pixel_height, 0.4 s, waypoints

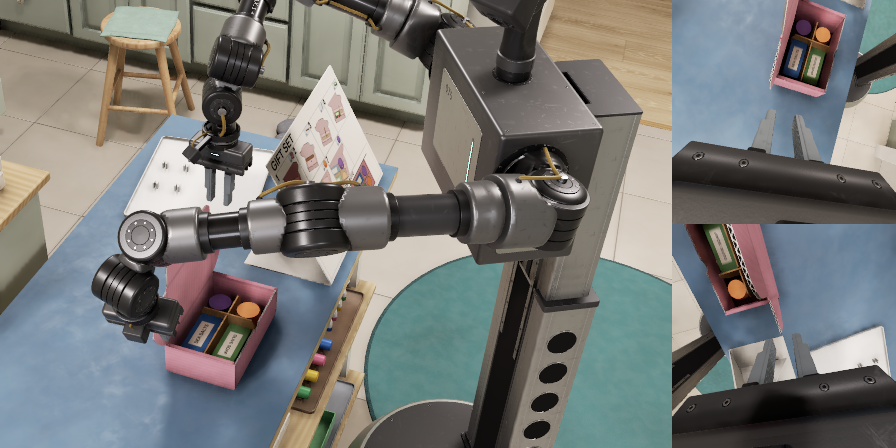R -142 1145 1494, -2 100 -6, -94 0 33, 24. L -213 1157 1138, 11 89 45, 97 0 -23, 24. Base. Camera 1365, 4 62 78, 100 -7 0

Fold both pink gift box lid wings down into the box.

R216208221499492500500 L156333206500499500500 B500500465
